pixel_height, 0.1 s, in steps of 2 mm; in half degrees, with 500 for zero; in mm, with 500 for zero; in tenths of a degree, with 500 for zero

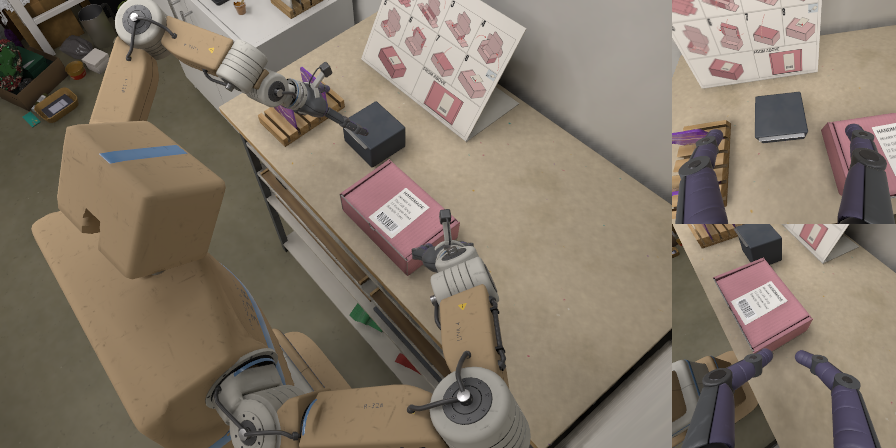R 102 952 534, -4 77 64, 100 0 6, 25, tips 0 -21 146, 0 21 147. L -80 925 887, 58 72 38, 52 3 -85, 126, tips 0 79 144, 0 -79 144. Base. Camera 1968, -9 84 53, 99 11 0

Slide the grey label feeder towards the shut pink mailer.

R439246508500500500499t500500500i500500500 L341107525500500501500t500500500i500500500 B500500500
